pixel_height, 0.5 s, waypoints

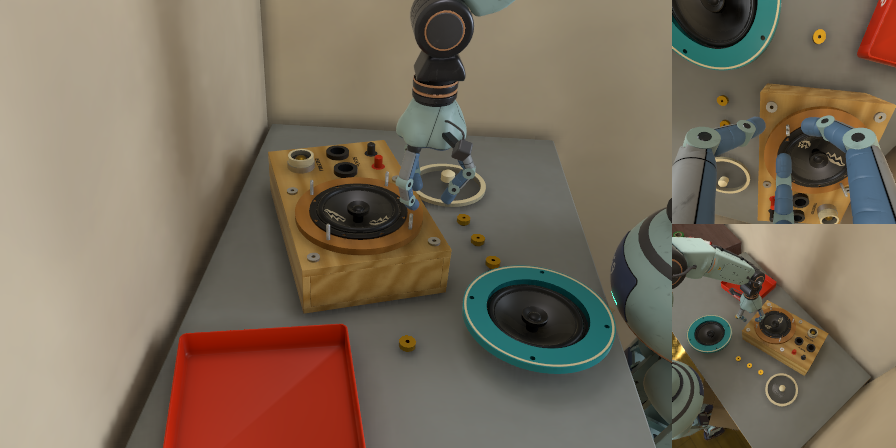R 134 504 798, 1 100 -1, -98 1 20, 44, tips 0 -31 146, 25 15 146, -26 15 146. Base. Camera 688, 0 58 82, 100 -1 0

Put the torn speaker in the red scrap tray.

R359171175501510501504t500499501i502501500m498501500 B500500500
